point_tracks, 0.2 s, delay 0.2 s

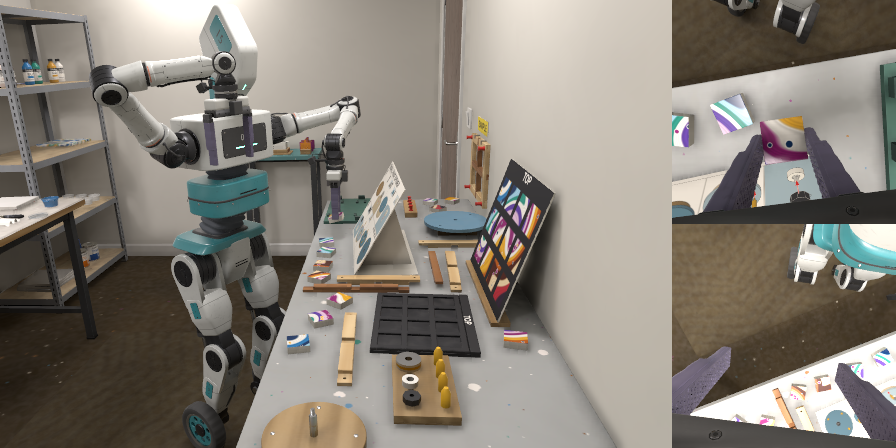R -299 -194 1498, 4 95 31, 58 -27 76, 128. L 1 -37 1878, 3 95 31, 10 -31 95, 50. Base. Camera 633, -4 -95 -31
0: (227.2, 113.6, 1.461)
1: (211.7, 160.4, 1.441)
2: (249.6, 151.6, 1.554)
10: (334.4, 180.4, 1.842)
11: (336.3, 210.1, 1.912)
12: (334.3, 215.7, 1.845)
base: (0.000, 0.000, 0.000)

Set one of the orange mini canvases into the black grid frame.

0: (227.4, 113.5, 1.461)
1: (211.9, 160.3, 1.441)
2: (249.7, 151.6, 1.555)
10: (334.5, 180.4, 1.842)
11: (336.2, 210.3, 1.909)
12: (334.4, 215.3, 1.848)
base: (-0.023, 0.003, -0.175)
